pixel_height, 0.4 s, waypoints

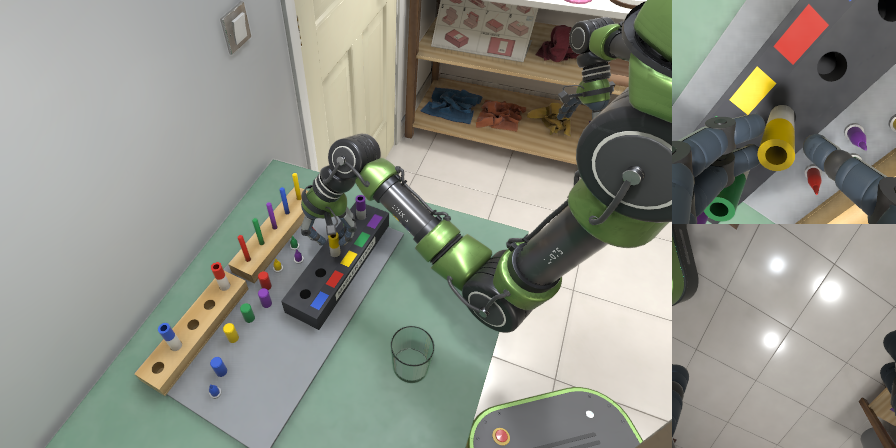R 565 853 1002, 0 100 0, -21 0 98, 126, tips 0 -75 146, 12 74 147, -12 74 147. L -73 823 662, 4 100 1, -99 4 -10, 26, tips 0 22 146, 12 -21 147, -12 -22 147. Base. Camera 935, -6 76 65, 100 8 0

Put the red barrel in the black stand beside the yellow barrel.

R579129082 L330234121500500500506t500503500i500496500m500497500 B500500500
